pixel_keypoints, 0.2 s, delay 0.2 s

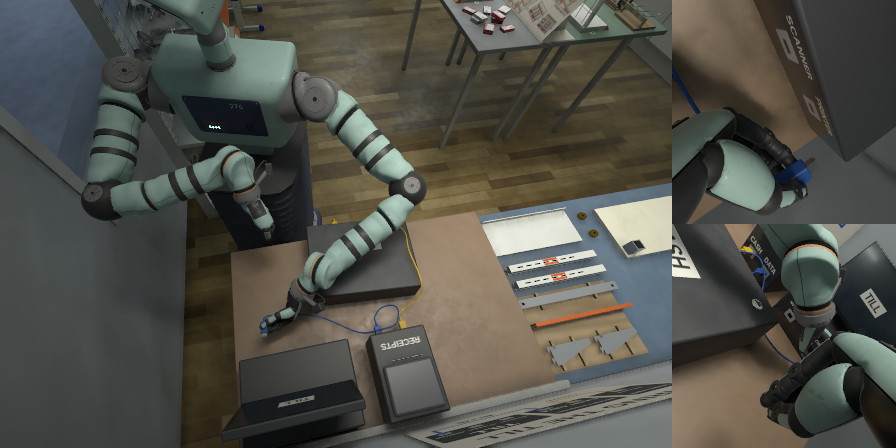R -178 21 858, -2 50 87, 49 76 -42, 0, tips 8 35 103, 19 37 104, 3 43 106. L -174 254 794, -84 46 -28, -2 -56 -83, 7, tips 12 -30 104, 17 -50 104, 3 -49 104. Base. Camera 926, 2 -49 -87

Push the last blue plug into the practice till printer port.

R391478409404512422405522420t500501500i499501500m500498499 L471614500428651504429654496t500486495i500507498m500507496 B500500500
